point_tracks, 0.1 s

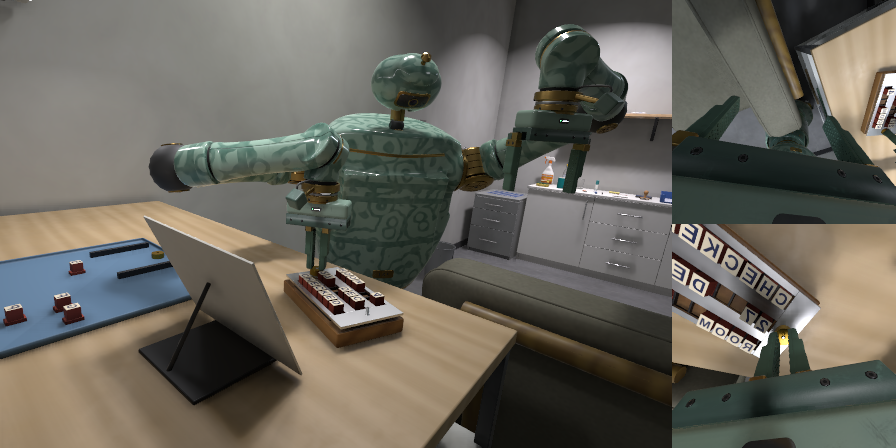R -37 72 706, -6 97 24, -98 -11 19, 13. L 354 -68 649, -6 97 24, -98 -2 -20, 110. Base. Camera 301, 6 -97 -24
0: (319.0, 198.6, 0.677)
1: (324.0, 262.4, 0.703)
2: (307.3, 260.1, 0.709)
10: (553.5, 111.8, 0.620)
11: (505.8, 182.4, 0.636)
12: (571.2, 185.2, 0.662)
base: (0.000, 0.000, 0.000)

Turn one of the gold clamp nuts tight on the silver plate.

0: (319.3, 202.7, 0.678)
1: (322.0, 267.4, 0.697)
2: (309.9, 262.7, 0.717)
10: (553.5, 111.8, 0.619)
11: (505.8, 182.5, 0.635)
12: (571.3, 185.2, 0.661)
